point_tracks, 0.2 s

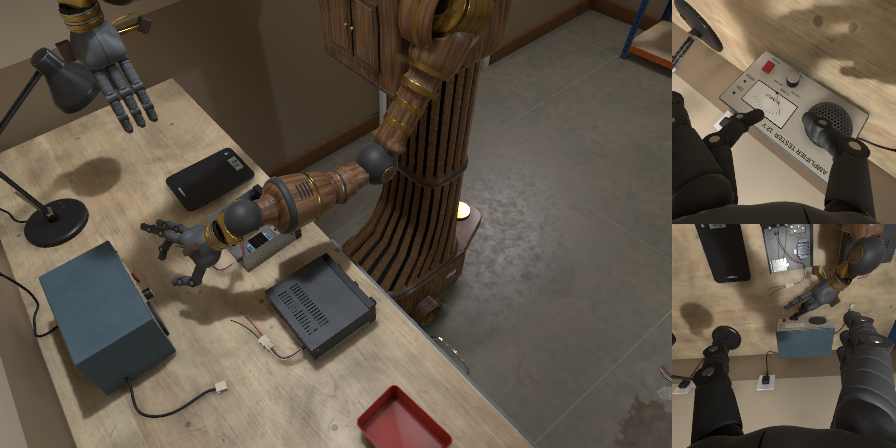R -385 -226 901, 8 64 76, 59 58 -55, 126, tips 0 -75 145, 23 74 147, 0 74 147, -23 74 147. L -363 97 1094, -76 46 46, 49 87 -5, 44, tips 0 31 145, 23 -103 128, 0 -31 146, -23 -103 128. Camera 1147, -8 -64 -76
0: (93.1, 37.5, 0.810)
1: (109.1, 81.7, 0.942)
2: (137.9, 117.5, 0.861)
3: (0.000, -0.075, 0.145)
4: (0.023, 0.074, 0.147)
5: (0.000, 0.074, 0.147)
6: (-0.023, 0.074, 0.147)
10: (205.4, 242.9, 1.039)
11: (177.3, 279.6, 1.092)
12: (163.5, 254.2, 1.096)
13: (0.000, 0.031, 0.145)
14: (0.023, -0.103, 0.128)
15: (0.000, -0.031, 0.146)
16: (-0.023, -0.103, 0.128)

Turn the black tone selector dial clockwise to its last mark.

0: (93.0, 37.6, 0.810)
1: (109.0, 81.8, 0.942)
2: (137.9, 117.6, 0.861)
10: (201.7, 251.0, 1.059)
11: (173.7, 286.1, 1.112)
12: (160.2, 261.0, 1.115)
13: (0.000, 0.032, 0.146)
14: (0.023, -0.104, 0.128)
16: (-0.023, -0.104, 0.128)
